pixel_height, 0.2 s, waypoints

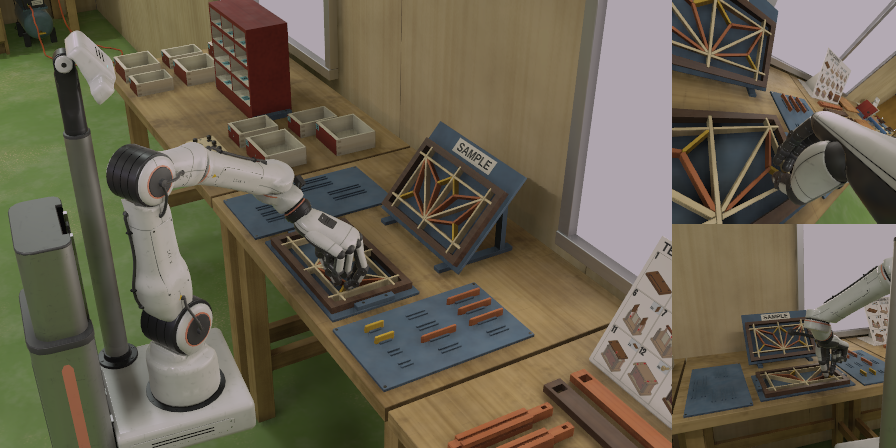R -10 1198 1753, 8 100 -3, 95 -8 -32, 8, tips 22 52 175, 34 82 178, 10 81 177, -14 61 79, -31 59 72. Base. Camera 1233, -1 51 86, 100 2 0

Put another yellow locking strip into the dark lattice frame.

R342276041500500500499t500500500i500500500m500502501r500500500l500500500
